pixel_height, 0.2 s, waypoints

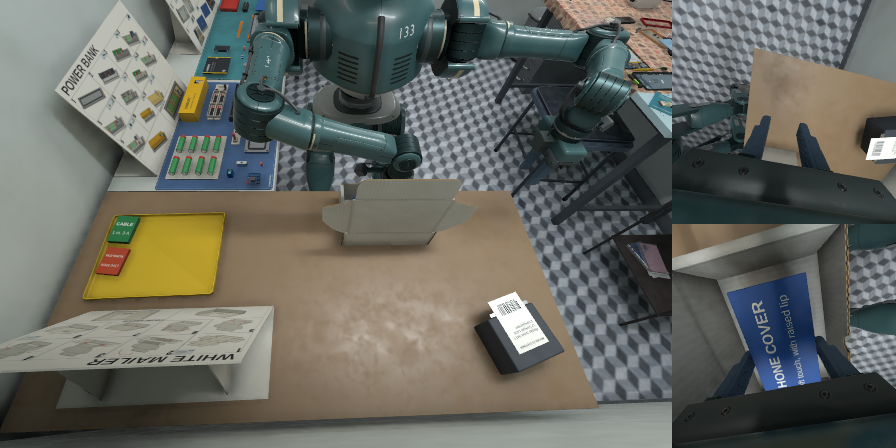R 159 658 448, -1 100 1, -3 -1 100, 82. L 479 525 468, -2 100 0, 3 0 -100, 38. Base. Camera 726, 3 86 51, 100 -4 0

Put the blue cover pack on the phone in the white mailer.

R382214033500500499495 L529171201
